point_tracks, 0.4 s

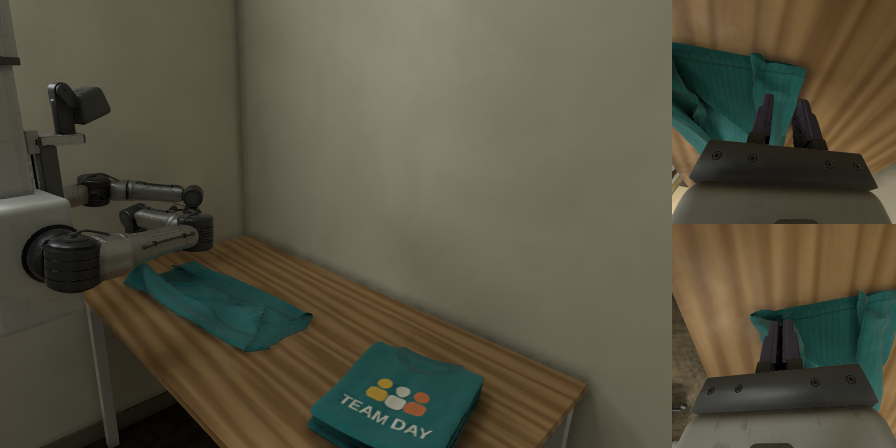R -691 113 1584, -21 80 57, 63 -33 70, 3. L -553 61 1724, -16 95 27, 66 -10 75, 26. Base. Camera 690, 3 -96 -29
0: (135.1, 228.2, 1.516)
1: (133.4, 256.8, 1.576)
2: (139.7, 254.2, 1.593)
10: (191.3, 208.8, 1.691)
11: (194.3, 238.3, 1.741)
12: (183.3, 239.9, 1.706)
base: (0.000, 0.000, 0.000)

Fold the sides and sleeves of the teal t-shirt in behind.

0: (140.1, 235.3, 1.538)
1: (140.3, 262.4, 1.604)
2: (146.5, 259.3, 1.620)
10: (191.2, 208.8, 1.691)
11: (194.3, 238.3, 1.741)
12: (183.3, 239.9, 1.706)
